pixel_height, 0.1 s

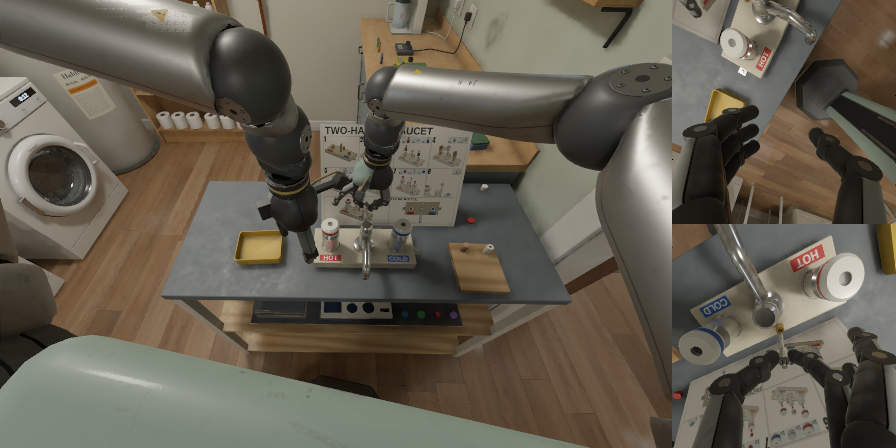R 80 524 454, -6 100 1, -93 -6 36, 8, tips 0 -14 145, 23 78 145, 0 11 147, -23 78 145. L -65 417 272, 1 100 1, 42 0 -91, 58, tips 0 38 145, 23 -37 147, 0 -37 147, -23 -36 146. Base. Head 11 53. Camera 677, 0 80 60, 100 0 0

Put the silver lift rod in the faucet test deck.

R366204154500500502492t500509497i500501500m500487494r500500500 L301240261500500500500t500501500i500500500m500500500r500499500 B500500500
